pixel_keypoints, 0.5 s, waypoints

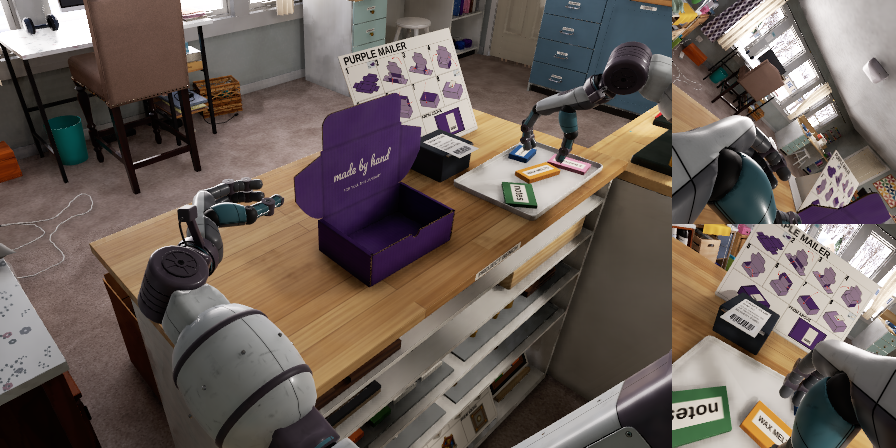R 502 -181 1256, -2 82 57, -63 -45 63, 63, tips 21 17 154, 30 100 155, 6 100 155. L -127 -49 904, 77 -32 55, 64 37 -67, 40, tips 21 -28 153, 30 -88 154, 6 -88 154. Base. Camera 652, 0 -82 -57

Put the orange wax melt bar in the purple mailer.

R724307513726390508698367518t500500500i500500500m500500500 L364489500437466498416448502t500500500i500500500m500500500 B500500500
